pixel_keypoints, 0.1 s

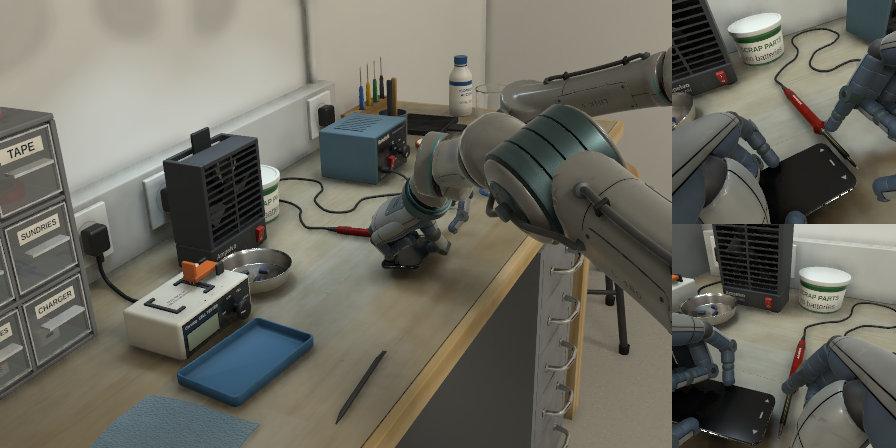R 145 -5 1225, -23 97 -12, -87 -15 47, 34, tips 15 11 122, 15 83 123, 6 36 87, -8 32 78, -18 32 70. L 114 40 1176, 32 68 66, 86 8 -50, 23, tips 17 -18 107, 16 -80 108, 7 -32 69, -8 -29 63, -18 -31 56. Camera 538, -6 -91 -40

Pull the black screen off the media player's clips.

R615365509617479508581472510t500500500i500500500m500500500r500500500l500500500 L553440495585529499567526493t500495499i501507497m500500500r499500499l501500500
